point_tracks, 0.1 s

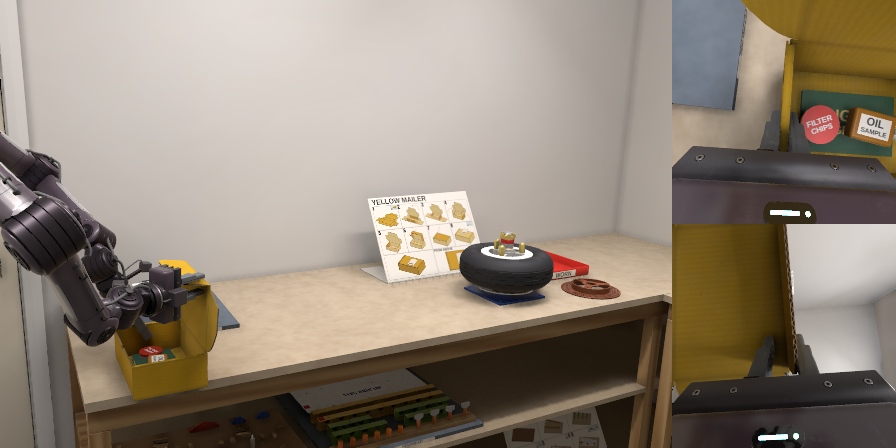R -302 131 1423, 52 -14 84, 6 -98 -20, 25. L -464 268 1593, 41 82 40, 45 20 -87, 9. Base. Camera 664, 1 -98 -22
0: (155.2, 295.8, 1.323)
1: (196.6, 292.9, 1.428)
2: (196.9, 273.2, 1.419)
10: (118.6, 294.2, 1.546)
11: (146.2, 334.5, 1.581)
12: (143.9, 330.4, 1.606)
base: (0.000, 0.000, 0.000)

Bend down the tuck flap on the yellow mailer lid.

0: (152.9, 284.5, 1.316)
1: (191.4, 295.0, 1.424)
2: (196.9, 263.9, 1.415)
10: (118.7, 294.0, 1.546)
11: (147.3, 336.3, 1.569)
12: (143.1, 328.4, 1.618)
